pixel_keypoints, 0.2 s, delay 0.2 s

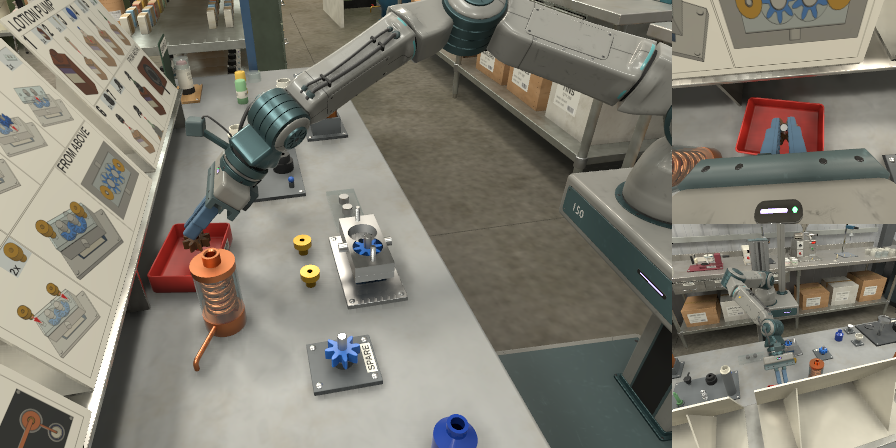R -225 5 750, -65 68 34, -18 -56 81, 10. Base. Camera 1296, -4 -82 -57

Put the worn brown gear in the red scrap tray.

R404442519361527524361515512 B500500500
